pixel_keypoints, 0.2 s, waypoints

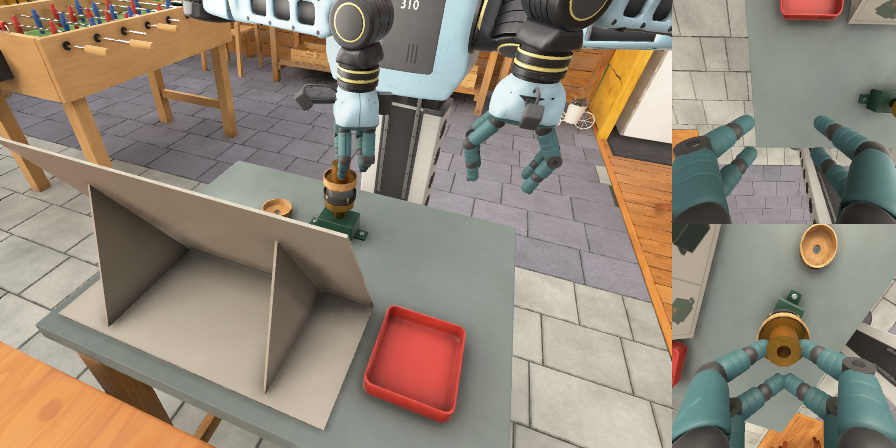R 27 -98 629, -3 77 63, -8 -63 77, 23, tips 19 -20 130, 19 20 130, -19 5 125, -19 -5 125. L 235 -74 532, -3 77 63, -93 -25 26, 57, tips 19 37 131, 19 -37 131, -19 -37 131, -19 36 131. Base. Camera 458, 3 -78 -63

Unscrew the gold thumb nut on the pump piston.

R517302513518413526506402499t500522491i500469484m500485492r500515491 L694293501636411500692430500t500500500i500500500m500500500r500500500 B500500500
